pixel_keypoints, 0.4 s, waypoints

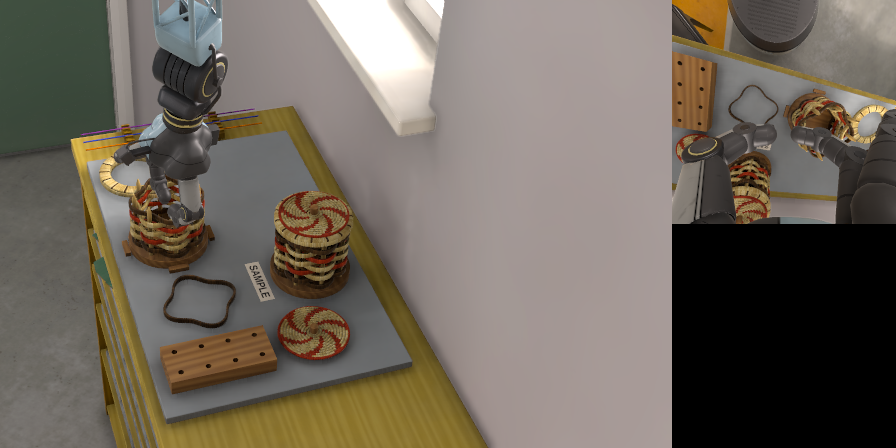R -267 -27 1736, -21 71 67, -52 -66 54, 16, tips 0 -21 158, 30 125 157, 0 18 160, -30 122 159. Base. Camera 1315, 7 -76 -65

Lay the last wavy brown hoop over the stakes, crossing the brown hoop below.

R344424514344514516329500510t500500500i500500499m500500500r500504496
